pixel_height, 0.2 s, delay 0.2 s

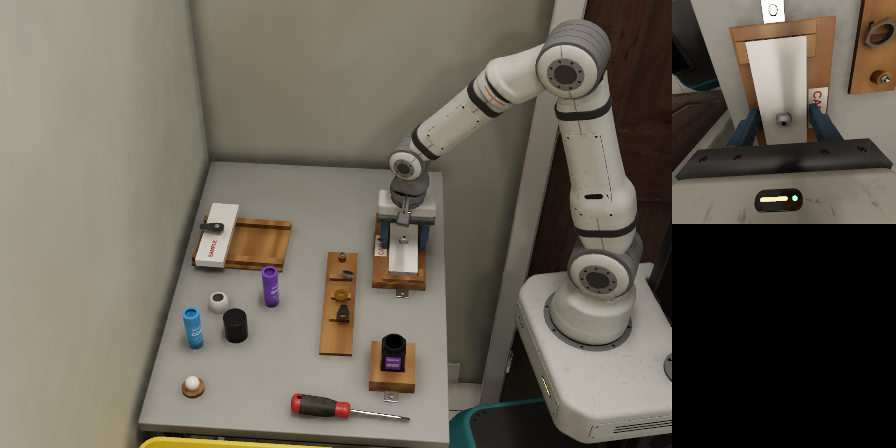R 138 1229 1259, -1 100 1, -100 -1 8, 66. Camera 1262, 0 68 73, 100 0 0

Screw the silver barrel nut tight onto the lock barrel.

R399229074494501503500
